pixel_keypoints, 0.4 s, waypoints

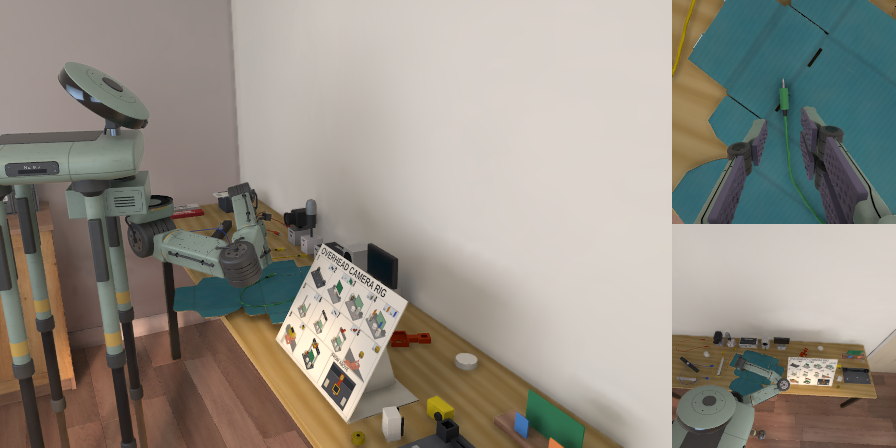R -248 117 1952, 20 84 50, 75 20 -63, 33. Base. Camera 796, 0 -95 -31

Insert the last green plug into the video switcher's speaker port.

R418508506423551502431556506 B500500500
